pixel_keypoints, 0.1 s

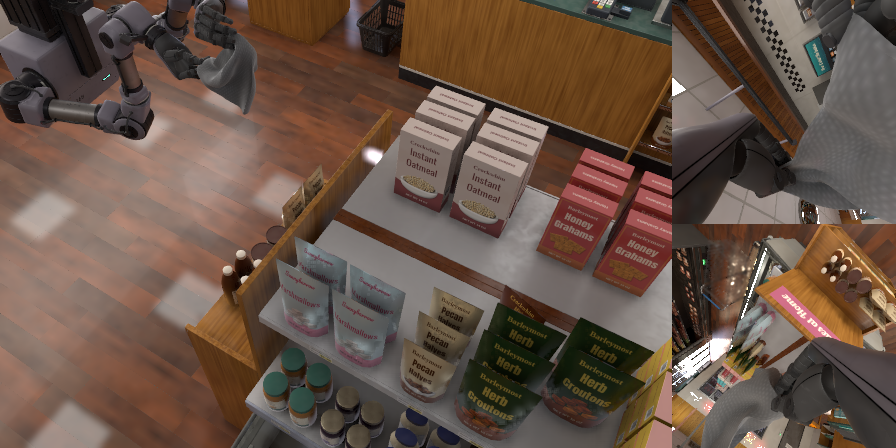R -333 -387 1437, 85 20 -48, 19 73 65, 0, tips 15 35 125, 21 51 126, 5 50 126, -11 47 122, -28 48 109. L -233 -407 1305, 75 54 -38, 62 -38 69, 1, tips 15 -38 125, 21 -54 127, 5 -55 127, -11 -47 121, -28 -49 110. Base. Camera 2736, 0 -61 -79

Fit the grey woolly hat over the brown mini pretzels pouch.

R330259500363261501365268498t505540479i498475487m500486492 L360196500398227498393228501t506458477i498526487m500514492r500500500l500500500 B551500499
